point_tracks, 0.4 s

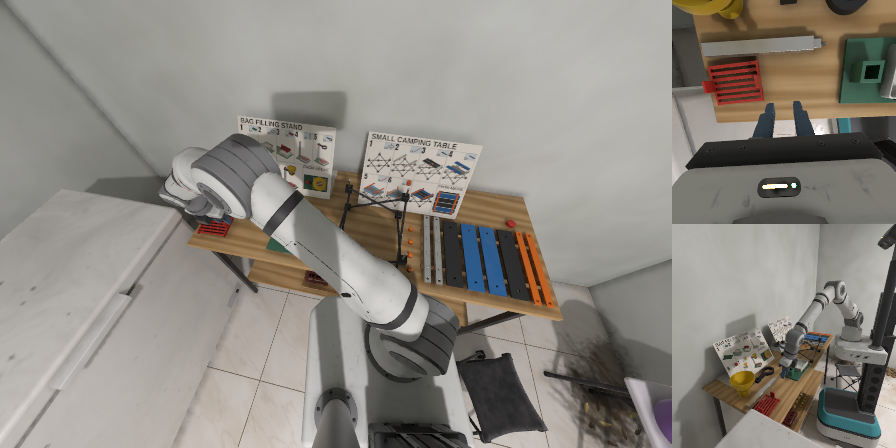R -399 -14 795, 4 33 94, 98 14 -10, 26. Base. Camera 790, 0 -55 -83
0: (202.1, 205.3, 0.682)
1: (216.4, 218.1, 0.797)
2: (228.6, 220.0, 0.793)
base: (0.000, 0.000, 0.000)

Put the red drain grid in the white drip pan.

0: (195.0, 209.7, 0.721)
1: (209.0, 222.4, 0.834)
2: (220.6, 224.1, 0.831)
